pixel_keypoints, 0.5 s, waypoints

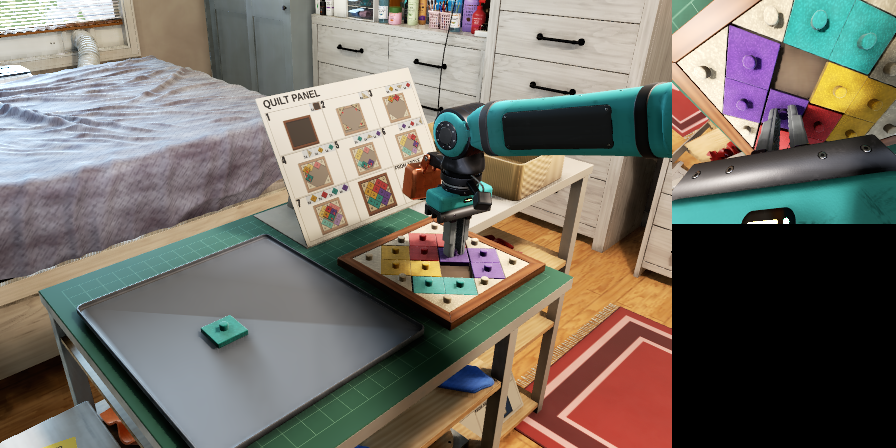R 216 44 1064, 1 89 45, -89 21 -40, 13. Camera 1411, -1 -89 -45

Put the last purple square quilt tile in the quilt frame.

R622444506621531504610536506
